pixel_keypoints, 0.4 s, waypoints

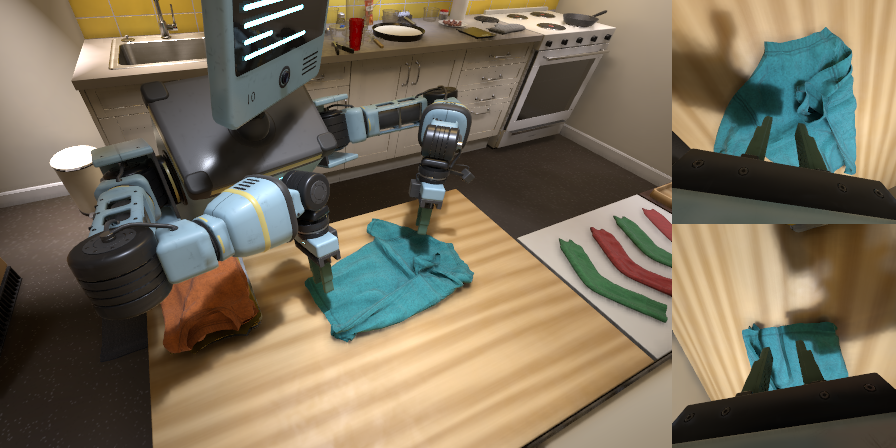R -27 122 706, 14 89 44, -52 -31 80, 33. L 212 3 828, -7 87 48, -12 47 -87, 33. Base. Camera 648, 4 -73 -68

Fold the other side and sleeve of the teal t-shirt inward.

R473512495489595495477578495 L594436491584512492583497492 B500500507
